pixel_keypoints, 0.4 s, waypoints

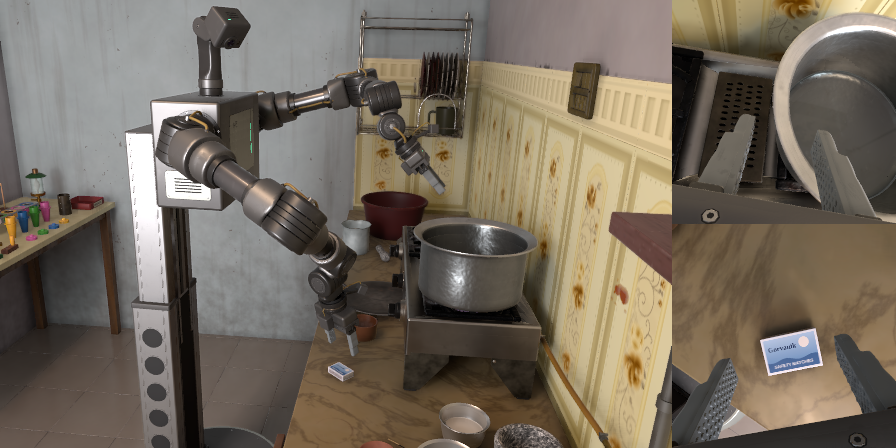R 18 308 1452, 18 87 47, 67 24 -70, 75. L 281 -100 1522, 64 76 10, -18 27 -94, 44. Base. Camera 1611, 2 -95 -30

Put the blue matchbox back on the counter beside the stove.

R496661513492704512517727512 L574392500 B500500500
